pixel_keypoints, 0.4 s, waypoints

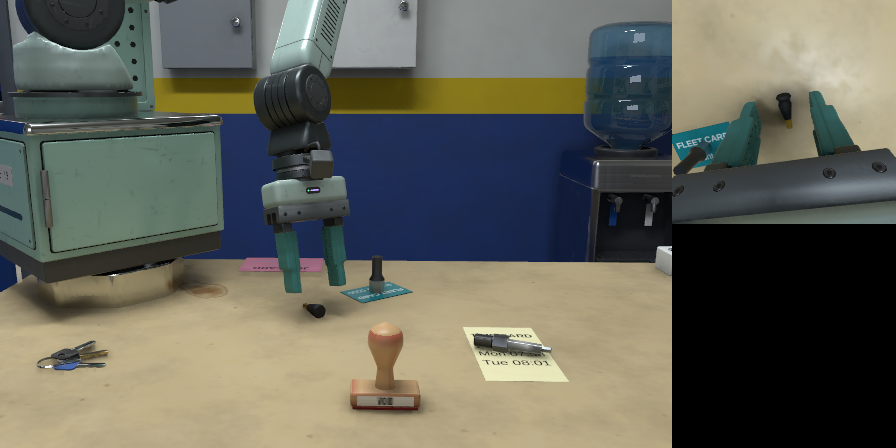R -26 68 786, 12 99 -1, -88 10 -47, 50. Camera 282, 0 -98 -21

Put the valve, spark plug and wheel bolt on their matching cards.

R466472507503609506454622506
